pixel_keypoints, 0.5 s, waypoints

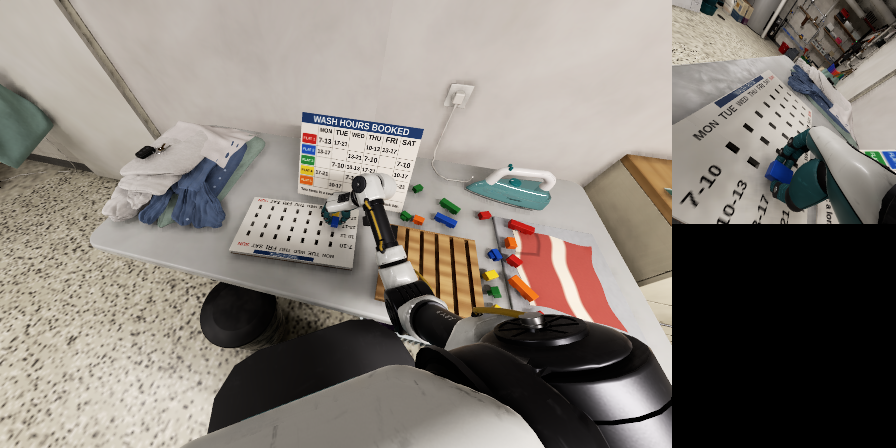R -4 -11 778, -11 50 86, -98 -19 -2, 19, tips 15 29 124, 23 62 125, 6 62 125, -10 43 56, -22 42 50. Base. Head -17 52. Camera 1419, 1 -58 -81

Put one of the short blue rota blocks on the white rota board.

R497461521500495510493494513t501518494i498491497m500492497r500500500l501499500 B500500500 E500499
